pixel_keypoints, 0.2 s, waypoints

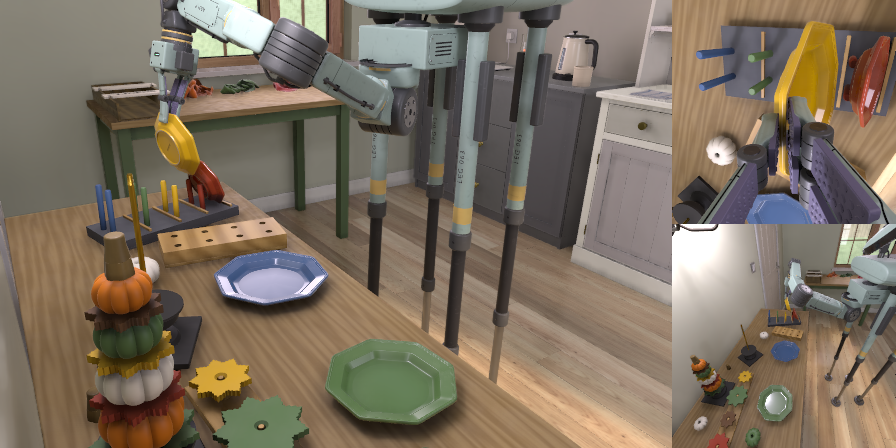R -361 -233 1215, -18 96 20, 64 -4 77, 5. Base. Camera 499, 0 -92 -38

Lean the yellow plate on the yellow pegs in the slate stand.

R339261511328344512336345508 B500500500
